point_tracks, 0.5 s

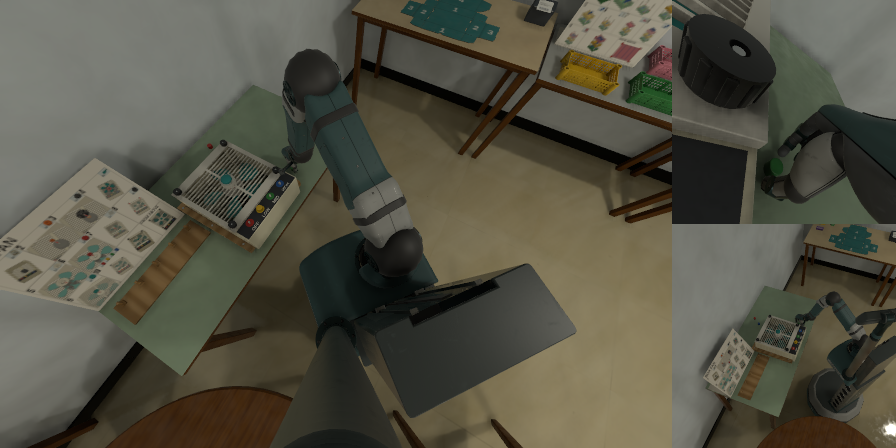R -188 -248 970, 0 36 93, -53 -79 31, 18, tips 16 24 124, 16 70 125, 6 44 74. Base. Camera 1573, 0 -36 -93
0: (285.9, 146.8, 0.858)
1: (293.6, 168.8, 0.964)
2: (289.5, 162.5, 0.975)
3: (0.016, 0.024, 0.124)
4: (0.016, 0.070, 0.125)
5: (0.006, 0.044, 0.074)
base: (0.000, 0.000, 0.000)

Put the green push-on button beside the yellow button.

0: (286.1, 147.4, 0.860)
1: (293.3, 168.6, 0.968)
2: (290.1, 163.5, 0.977)
3: (0.015, 0.029, 0.124)
4: (0.015, 0.065, 0.125)
5: (0.006, 0.044, 0.075)
